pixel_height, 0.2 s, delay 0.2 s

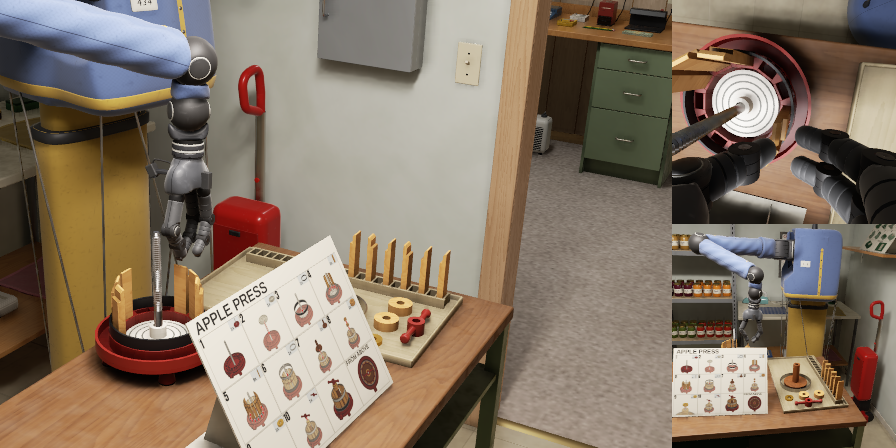R -254 748 1701, -2 99 -11, 39 11 92, 14, tips 0 -19 176, 15 19 178, -15 17 178. Camera 948, 2 37 93, 100 -5 0

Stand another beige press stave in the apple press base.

R235233201502457501499t500500500i500499500m500500500
